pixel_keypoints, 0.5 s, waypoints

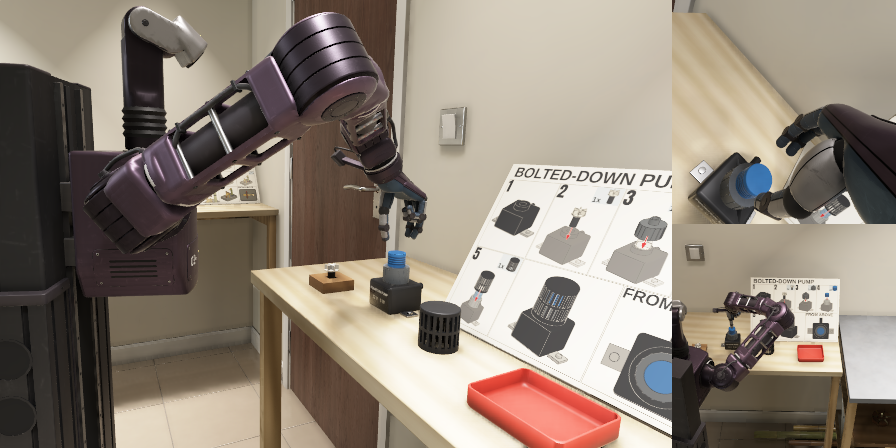R 112 17 814, -3 99 15, 82 -6 57, 47, tips 13 10 105, 20 69 105, 5 69 105, -8 34 55, -18 33 50. Base. Camera 1128, 3 -99 -16

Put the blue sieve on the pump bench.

R565424503546527502576521505t500500500i500501500m500500500l500500500 B500500500
